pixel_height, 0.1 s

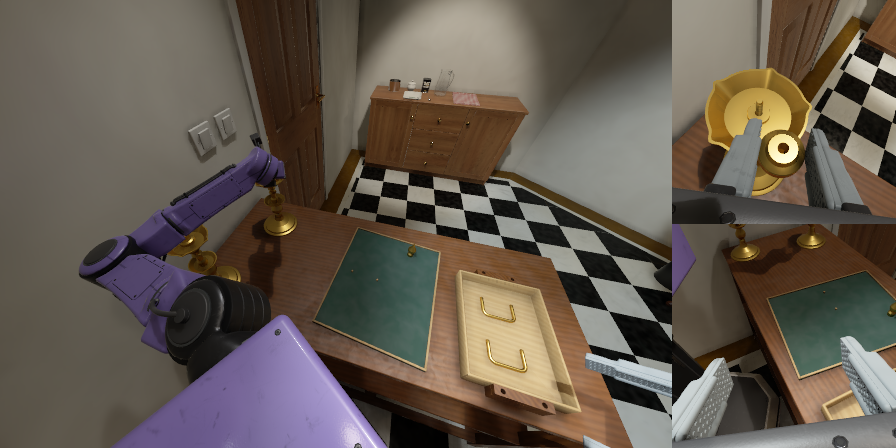R 334 364 32, -65 55 53, 58 -9 81, 94. L -213 434 649, -12 62 77, 99 0 15, 39. Base. Head 48 46. Camera 734, 0 72 69, 100 0 0

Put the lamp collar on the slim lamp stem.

R598403370 L271173301501498500490
